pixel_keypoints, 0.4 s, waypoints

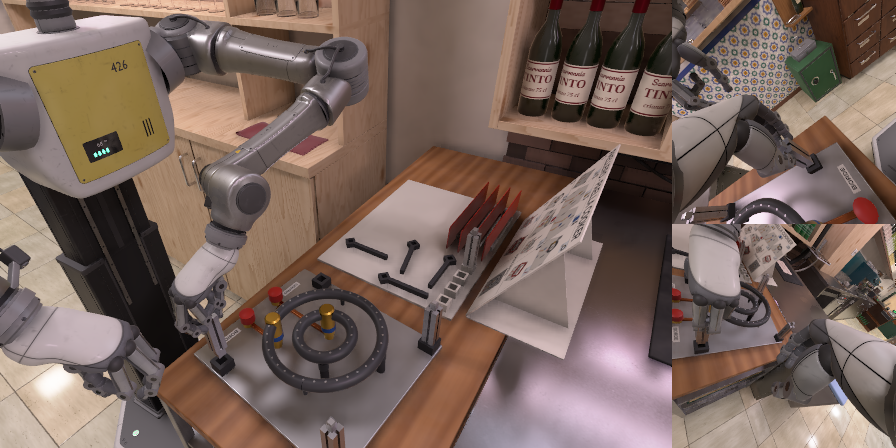R -268 205 524, 5 82 57, 100 -6 0, 32, tips 15 27 134, 26 76 135, 7 75 135, -11 43 71. L -221 162 708, 6 81 58, 65 -47 60, 19, tips 16 -32 134, 26 -68 135, 7 -67 135, -11 -46 60. Base. Camera 676, -5 -82 -58

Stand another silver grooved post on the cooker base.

R253642500268739500312736500t500499500i500501500m500501500r500500500 L355564504378635497366647510t499484496i499507498m499509496r500500500 B500500500
